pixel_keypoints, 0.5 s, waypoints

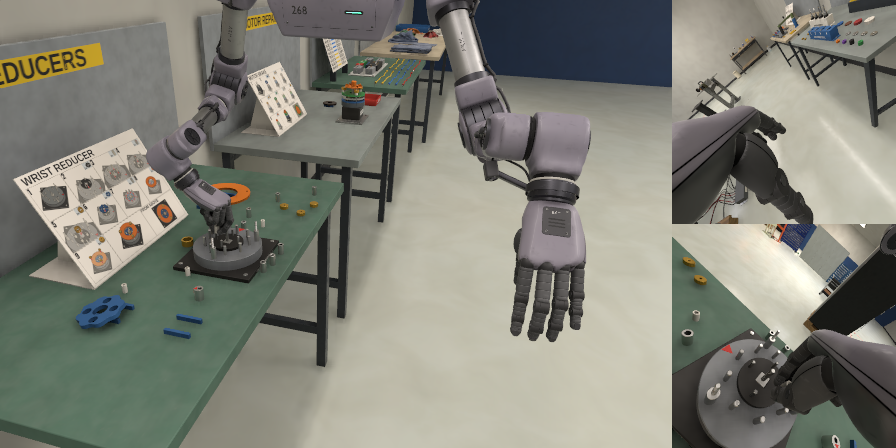R -305 10 1262, -3 89 46, 100 7 -6, 2, tips 17 36 124, 21 52 124, 5 55 124, -12 43 57, -28 39 52. L 253 105 664, -3 89 46, 26 -44 86, 96, tips 15 12 123, 26 -105 124, 5 -106 125, -16 -106 122, -40 -102 103. Base. Camera 692, 3 -89 -46

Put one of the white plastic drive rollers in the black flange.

R378453507380516507385516508t499506499i500500500m500496498r500500500l500501499 L703497500
